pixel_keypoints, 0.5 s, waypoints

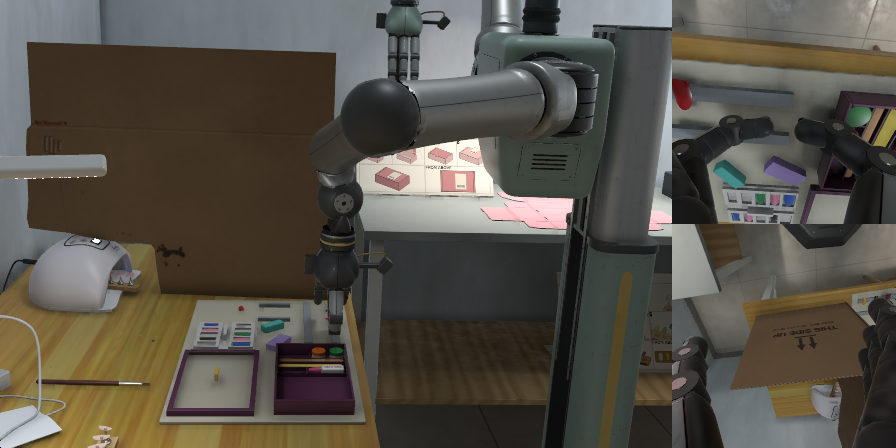R 138 -312 1650, -3 96 27, -2 26 -96, 126, tips 0 -75 145, 23 74 147, 0 74 147, -23 74 147. L -5 180 1339, -5 96 28, 5 28 -96, 15, tips 0 17 129, 23 -102 129, 0 -16 130, -23 -102 129. Base. Camera 565, 3 -96 -27

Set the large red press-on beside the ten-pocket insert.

R566194500 L500533565498632564496618565t500500500i500501501m500500500r500500500 B500500500
